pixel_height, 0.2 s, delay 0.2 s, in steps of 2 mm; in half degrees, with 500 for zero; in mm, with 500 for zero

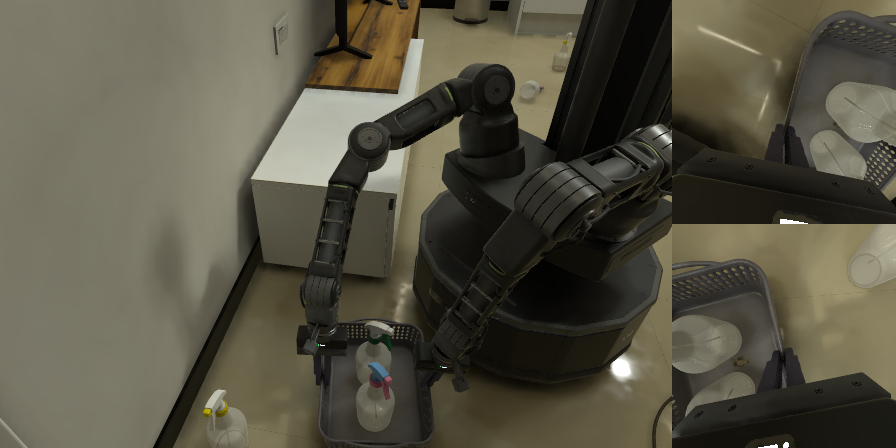R -49 996 634, -2 98 -17, -100 -2 5, 9. L 195 996 628, -13 97 18, -99 -14 4, 6. Camera 1072, -1 64 77, 100 2 0

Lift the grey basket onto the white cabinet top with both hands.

R321368057500500502491 L427369057500500500494
